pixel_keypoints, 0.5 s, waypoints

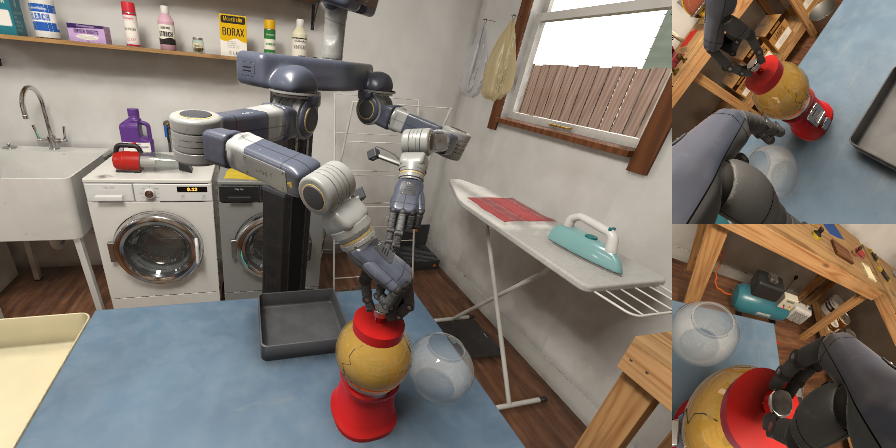R 81 148 591, -9 90 42, 95 20 -23, 21, tips 16 27 124, 24 62 125, 6 63 125, -10 43 56, -22 42 51. L 140 29 813, -9 90 43, 23 -40 89, 96, tips 15 12 123, 23 -106 124, 6 -106 125, -10 -40 67, -21 -39 59. Base. Camera 1468, 9 -90 -43

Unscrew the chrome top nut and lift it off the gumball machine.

R555536498538628480549621520t500521494i497489496m500491497r499500500l501499500 L565447499t500500500i499500500m500500500r500500500l500500500 B500500500
